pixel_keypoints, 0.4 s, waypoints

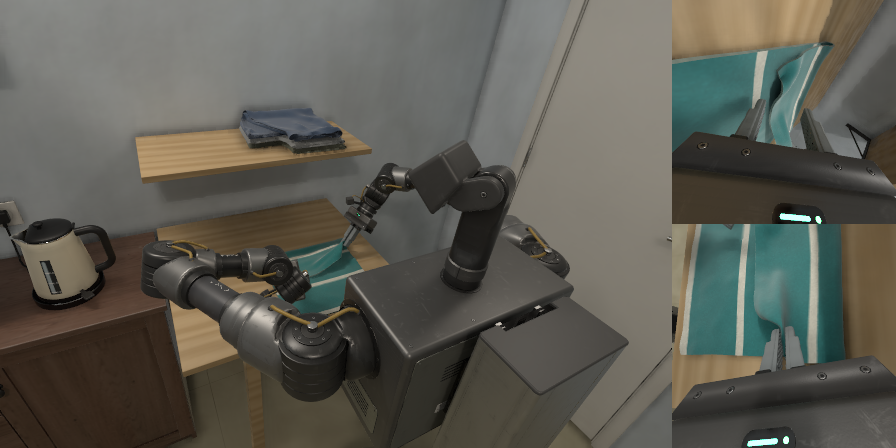R 35 65 1286, -54 84 8, -61 -45 65, 6. L -130 164 1120, -10 5 99, -22 -98 3, 50. Base. Camera 1623, 7 -84 -54

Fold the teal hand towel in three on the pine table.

R527488507512535500506528508 L457584500455561500460594500 B500500500
